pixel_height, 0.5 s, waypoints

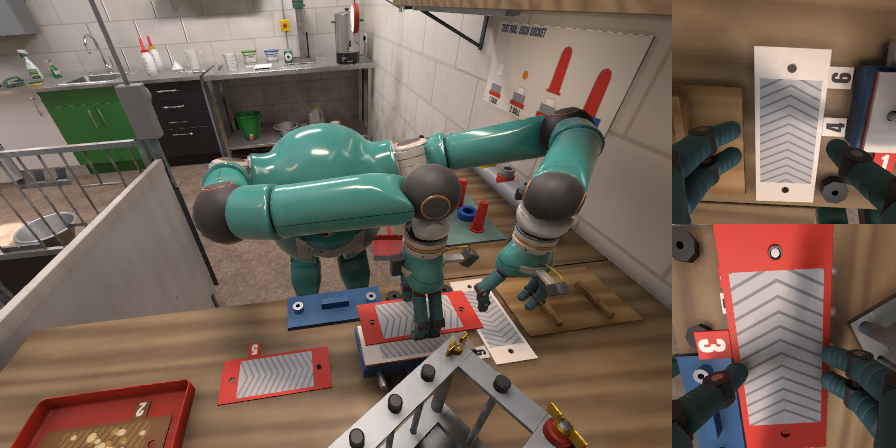R 112 435 326, 1 100 -1, 13 -1 -99, 58, tips 0 -38 145, 12 38 147, -12 38 147. L 298 477 372, 0 100 1, -99 0 -12, 68, tips 0 43 146, 12 -42 147, -12 -42 147. Base. Camera 552, -3 60 80, 100 5 0

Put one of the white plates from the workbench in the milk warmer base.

R412326076507500501485t500533489i500474494m500474494 L490306028500500499501t500500500i500500500m500500500 B500500500
